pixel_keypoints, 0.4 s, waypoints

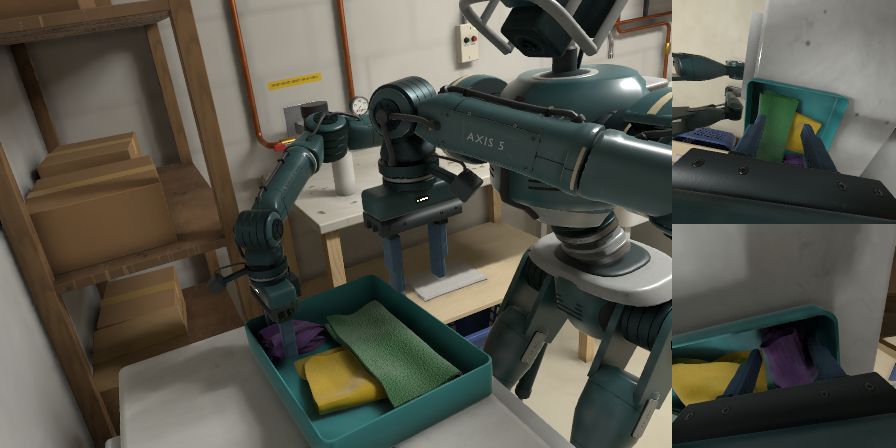R -92 200 897, 14 92 37, -44 -27 85, 64. L 103 62 656, 14 92 37, -90 27 -34, 49. Base. Camera 1390, -14 -92 -38

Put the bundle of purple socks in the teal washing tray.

R429545477454658471434622485 L573438500 B500500500
